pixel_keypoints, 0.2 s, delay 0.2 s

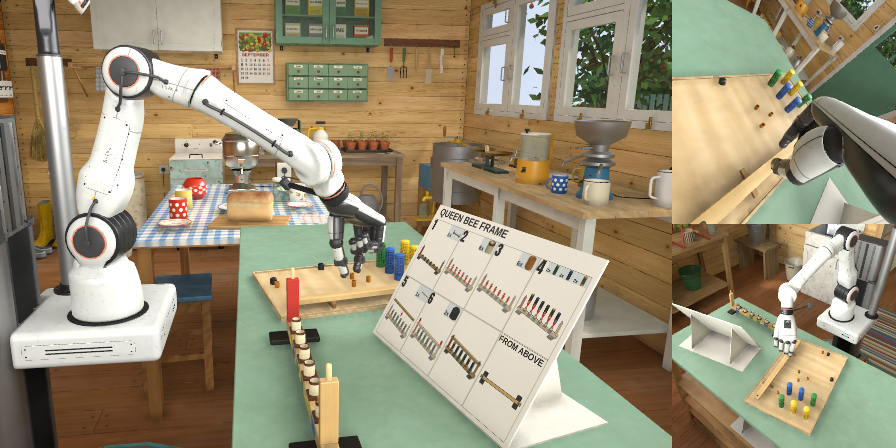R 36 101 1301, 1 98 20, 66 -15 73, 10, tips 22 44 177, 22 89 178, 9 61 105, -14 57 93, -30 56 84. Base. Camera 486, 1 -97 -23

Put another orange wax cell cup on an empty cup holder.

R517489557512561556521556559t500500500i500500500m500500500r500500500l500500499 B500500500
